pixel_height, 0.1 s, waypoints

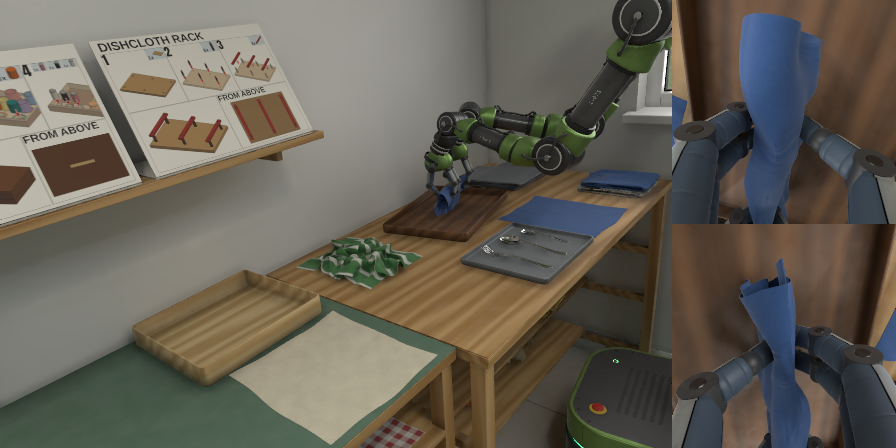R 361 549 1725, 14 99 -7, 86 -16 -49, 5, tips 0 -13 145, 12 9 146, -12 10 147. L 290 550 1623, 14 99 -8, -86 16 49, 15, tips 0 16 145, 12 -15 146, -12 -18 147. Base. Camera 635, -4 35 94, 99 12 0

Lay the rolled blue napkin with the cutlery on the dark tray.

R459185076500500500495t500512495i500490496m500490496 L444197075500501500485t500487495i500510497m500512496 B500500500
